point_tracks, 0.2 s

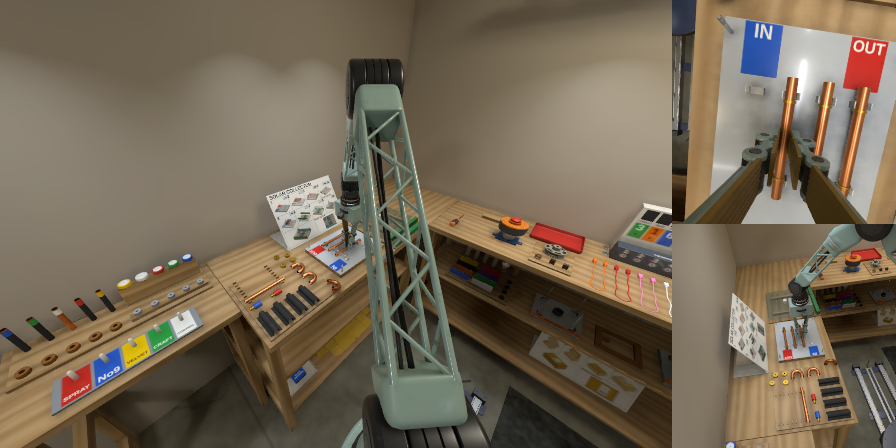R 64 103 1165, 0 84 54, -70 -38 60, 14. Base. Camera 759, 0 -85 -53
0: (348.4, 223.5, 1.101)
1: (350.2, 245.0, 1.155)
2: (345.3, 242.1, 1.176)
base: (0.000, 0.000, 0.000)

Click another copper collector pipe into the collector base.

0: (348.4, 224.2, 1.103)
1: (349.2, 245.0, 1.161)
2: (346.3, 243.3, 1.174)
